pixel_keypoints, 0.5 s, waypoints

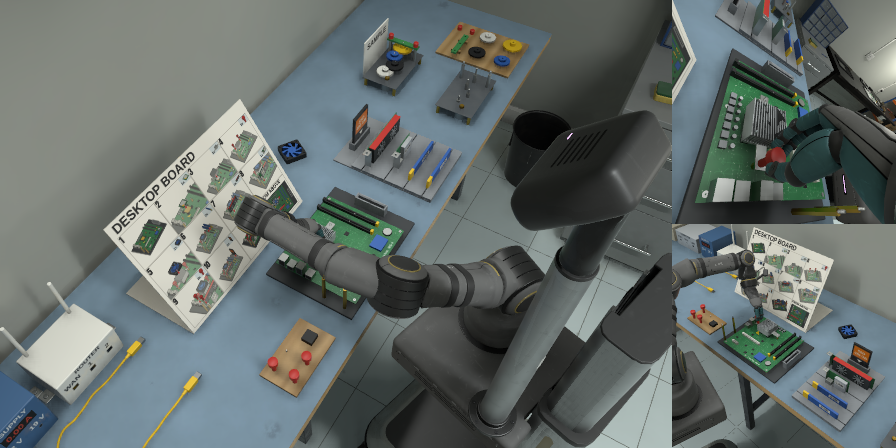R -67 50 1325, -1 61 79, 88 -37 29, 14, tips 11 26 104, 20 52 106, 5 53 106. Base. Camera 1157, 0 -61 -79

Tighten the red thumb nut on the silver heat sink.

R466481500465534502472530498t506512496i500495498m500494498 B500500500
